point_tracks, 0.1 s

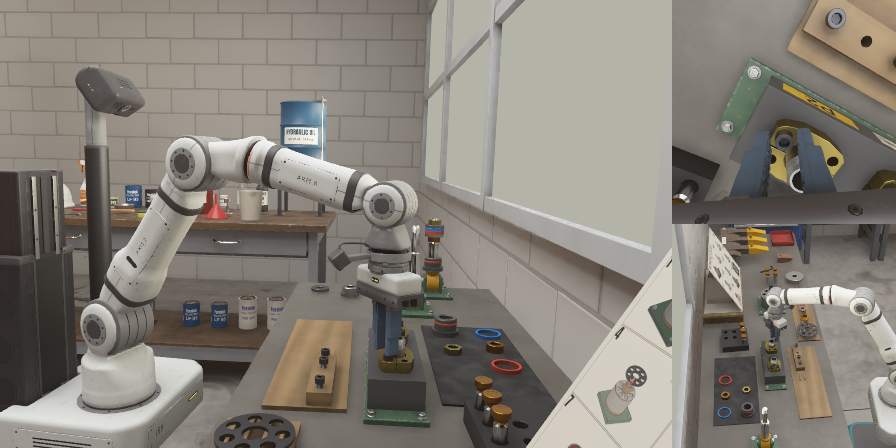R 80 191 823, -2 99 13, -50 -12 86, 21. Base. Camera 397, 2 -99 -13
0: (387.3, 269.0, 0.807)
1: (392.7, 347.2, 0.805)
2: (377.7, 339.0, 0.840)
base: (0.000, 0.000, 0.000)

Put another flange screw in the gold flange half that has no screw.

0: (371.3, 251.0, 0.805)
1: (379.8, 330.1, 0.800)
2: (359.3, 321.0, 0.842)
